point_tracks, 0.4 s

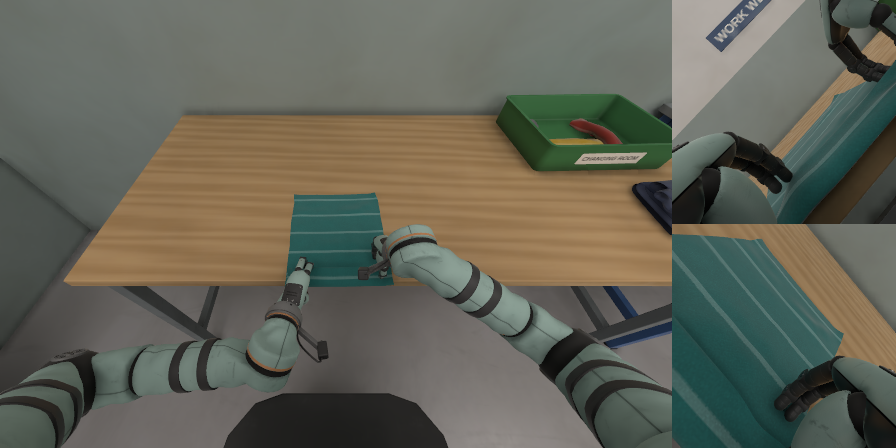R 101 95 594, 0 69 73, -9 -72 68, 40, tips 13 13 105, 17 66 105, 3 66 105. L -66 128 572, 7 10 99, -11 99 -9, 48, tips 13 -9 105, 18 -70 105, 3 -70 105. Base. Head 0 43. Camera 541, 0 -62 -78
0: (385.4, 229.6, 0.507)
1: (380.9, 274.8, 0.574)
2: (375.5, 253.5, 0.615)
3: (0.013, 0.013, 0.105)
4: (0.017, 0.066, 0.105)
5: (0.003, 0.066, 0.105)
10: (293.5, 288.0, 0.453)
11: (304.0, 295.0, 0.569)
12: (307.6, 264.5, 0.575)
13: (0.013, -0.009, 0.105)
14: (0.018, -0.070, 0.105)
15: (0.003, -0.070, 0.105)
base: (0.000, 0.000, 0.000)
head: (-0.001, 0.752)

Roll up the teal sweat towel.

0: (385.4, 229.8, 0.508)
1: (380.9, 274.9, 0.574)
2: (375.5, 253.6, 0.615)
3: (0.013, 0.014, 0.105)
4: (0.018, 0.066, 0.105)
10: (294.0, 279.3, 0.458)
11: (304.3, 288.1, 0.574)
12: (308.0, 257.8, 0.580)
14: (0.018, -0.071, 0.105)
15: (0.004, -0.070, 0.105)
